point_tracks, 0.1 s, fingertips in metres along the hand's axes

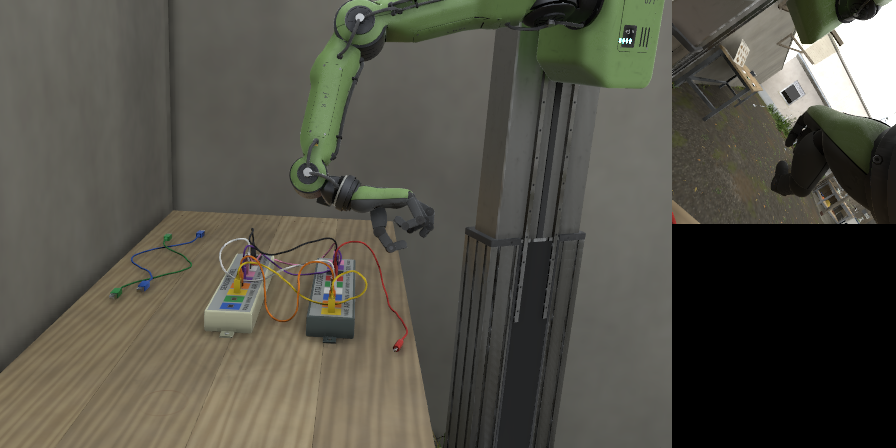R 141 36 1183, 49 86 -10, 87 -50 -1, 14, tips 17 26 106, 17 68 107, 6 43 74, -10 40 66. Base. Camera 543, 4 -96 -27
0: (381.2, 184.9, 1.196)
1: (406.9, 248.4, 1.183)
2: (423.8, 238.8, 1.183)
3 thumb: (0.017, 0.026, 0.106)
4 index: (0.017, 0.068, 0.107)
5 middle: (0.006, 0.043, 0.074)
6 ring: (-0.010, 0.040, 0.066)
base: (0.000, 0.000, 0.000)

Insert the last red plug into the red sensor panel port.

0: (387.9, 198.2, 1.208)
1: (404.1, 264.1, 1.199)
2: (422.2, 257.0, 1.195)
3 thumb: (0.017, 0.027, 0.107)
4 index: (0.017, 0.068, 0.108)
